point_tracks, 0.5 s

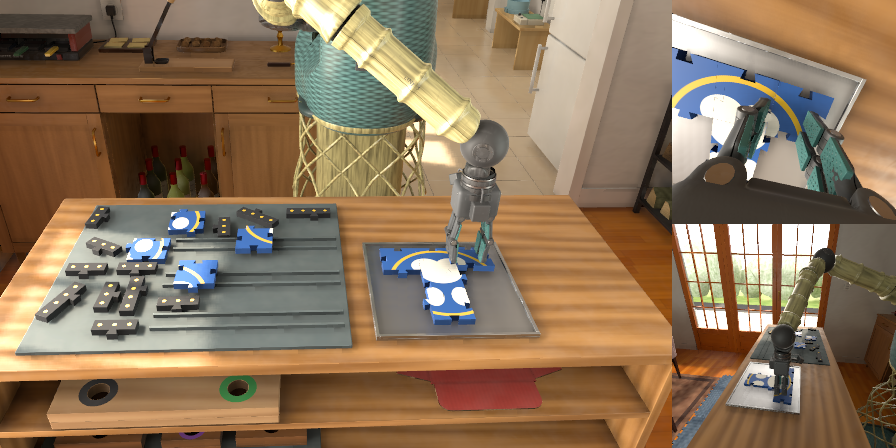R 263 50 1200, -2 85 53, 100 -1 5, 46. Base. Camera 725, 2 -84 -53
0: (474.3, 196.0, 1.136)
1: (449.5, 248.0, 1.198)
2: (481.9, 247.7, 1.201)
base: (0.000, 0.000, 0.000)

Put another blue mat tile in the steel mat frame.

0: (472.8, 197.2, 1.136)
1: (452.6, 249.1, 1.199)
2: (475.9, 248.9, 1.201)
